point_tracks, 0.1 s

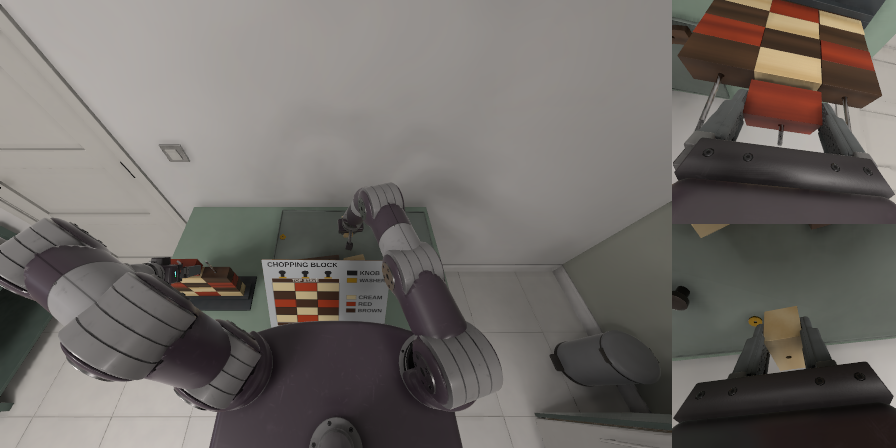R 52 29 1034, -4 24 97, -100 7 -5, 40. L -491 147 772, -1 7 100, -100 1 -1, 86. Base. Head 0 54. Camera 964, 0 -58 -81
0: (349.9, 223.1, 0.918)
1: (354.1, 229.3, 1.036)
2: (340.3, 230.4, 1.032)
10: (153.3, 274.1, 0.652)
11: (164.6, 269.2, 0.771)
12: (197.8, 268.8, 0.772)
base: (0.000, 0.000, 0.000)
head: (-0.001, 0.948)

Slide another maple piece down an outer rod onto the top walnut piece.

0: (349.9, 223.1, 0.917)
1: (353.0, 229.3, 1.035)
2: (341.5, 230.2, 1.032)
10: (155.5, 276.1, 0.661)
11: (165.1, 270.9, 0.780)
12: (200.5, 270.5, 0.781)
head: (0.001, 0.949)
